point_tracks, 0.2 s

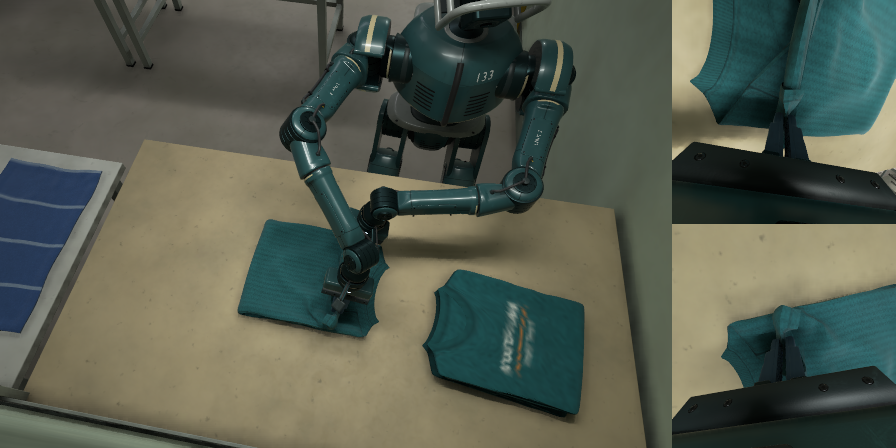R 5 205 1105, -23 65 72, -96 -27 -7, 7. L 40 49 1190, -33 45 83, -92 -33 -19, 5. Base. Camera 1934, 1 -48 -88
0: (349.5, 278.9, 1.018)
1: (342.4, 307.7, 1.105)
2: (332.0, 304.9, 1.104)
10: (367.9, 220.6, 1.091)
11: (345.8, 239.8, 1.188)
12: (354.4, 242.9, 1.192)
base: (0.000, 0.000, 0.000)

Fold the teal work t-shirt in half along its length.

0: (357.0, 284.3, 1.024)
1: (345.9, 310.1, 1.115)
2: (335.8, 307.2, 1.111)
10: (373.3, 224.6, 1.100)
11: (350.3, 242.5, 1.197)
12: (357.0, 245.1, 1.201)
